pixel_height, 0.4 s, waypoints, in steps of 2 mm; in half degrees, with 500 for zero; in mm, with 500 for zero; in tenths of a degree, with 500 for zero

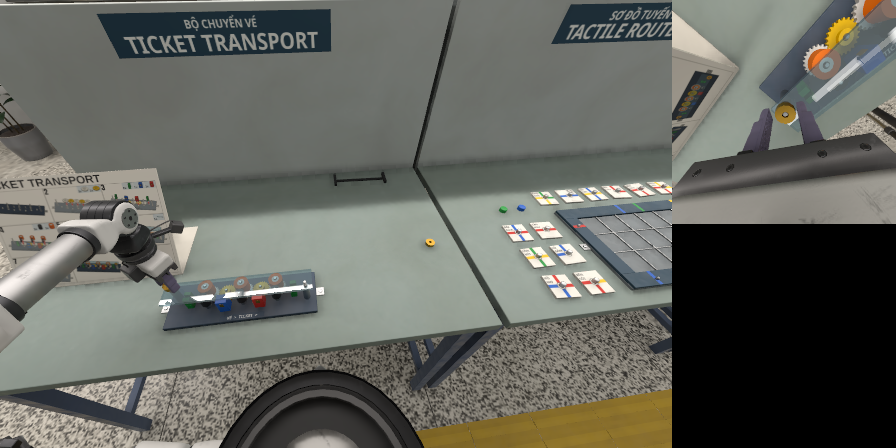R -410 562 339, 0 100 0, 90 0 -43, 35. Base. Camera 1473, 0 72 69, 100 0 0

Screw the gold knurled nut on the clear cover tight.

R166283455500388500500 B500500500
